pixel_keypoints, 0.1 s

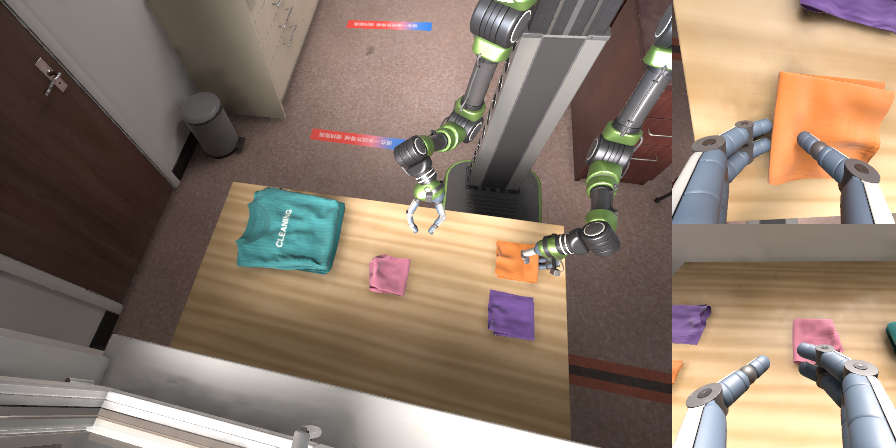R 267 12 1172, -9 95 29, -99 -12 11, 30, tips 0 -24 145, 12 23 146, -12 23 146. L 639 121 1232, 2 43 90, -98 -18 11, 27, tips 0 23 145, 12 -21 146, -12 -21 146. Base. Camera 2022, -11 -44 -89

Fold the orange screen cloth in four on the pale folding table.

R592447500596506500577503500t500500500i500500500m500500500 L715535503690554502702557503t500495500i500505500m500504500 B500500500
